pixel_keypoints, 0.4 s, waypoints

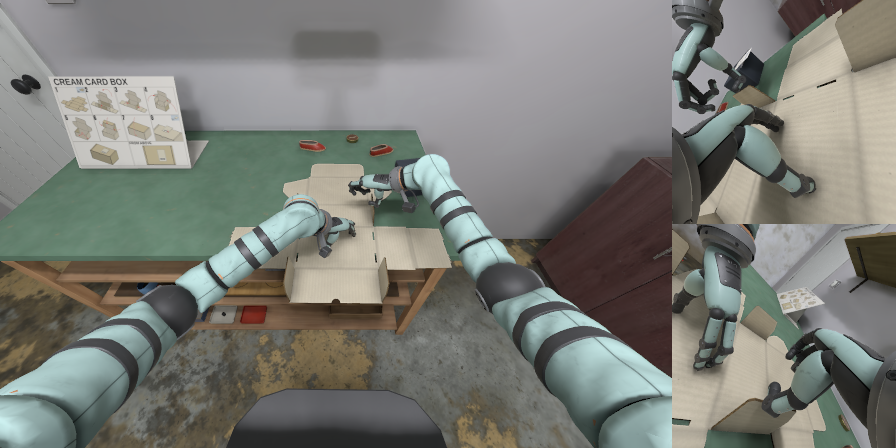R 72 -69 700, -30 49 82, -87 -50 -2, 26, tips 14 13 90, 13 65 92, 5 37 62. L 11 52 687, 2 63 77, -75 52 -41, 81, tips 14 7 102, 18 -89 104, 4 -89 105. Base. Head 1 44. Camera 1390, 0 -65 -76

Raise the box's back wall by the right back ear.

R547416476540462488527456489t500501500i500500500m500500500 L503487514490542513513517508t501499500i501499500m499512502 B500500500
